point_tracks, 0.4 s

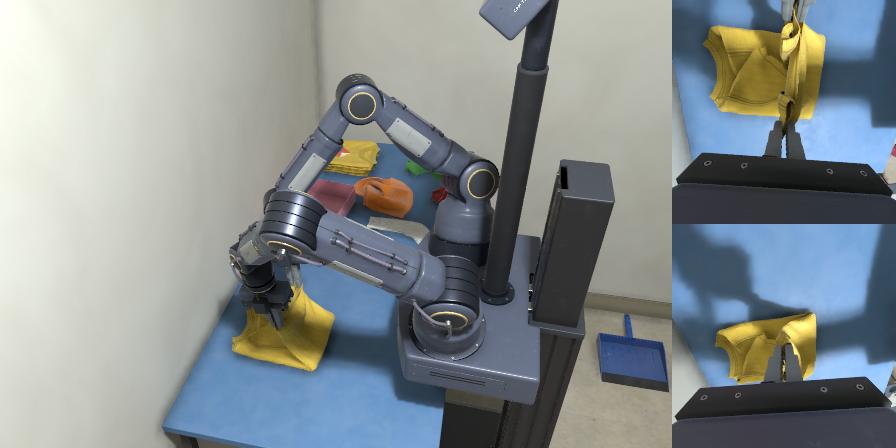R -102 146 1508, 15 85 51, 95 2 -32, 4. L -139 230 1401, 20 75 63, 95 2 -32, 5. Base. Camera 1159, -3 -80 -60
0: (285.5, 241.3, 1.447)
1: (290.5, 280.4, 1.512)
2: (299.2, 280.9, 1.505)
10: (262.2, 285.5, 1.325)
11: (281.0, 321.0, 1.397)
12: (271.1, 320.2, 1.405)
base: (0.000, 0.000, 0.000)

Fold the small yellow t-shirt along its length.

0: (272.2, 245.9, 1.468)
1: (282.5, 284.7, 1.529)
2: (290.0, 284.5, 1.521)
10: (247.9, 289.9, 1.346)
11: (272.0, 324.3, 1.412)
12: (262.1, 324.3, 1.422)
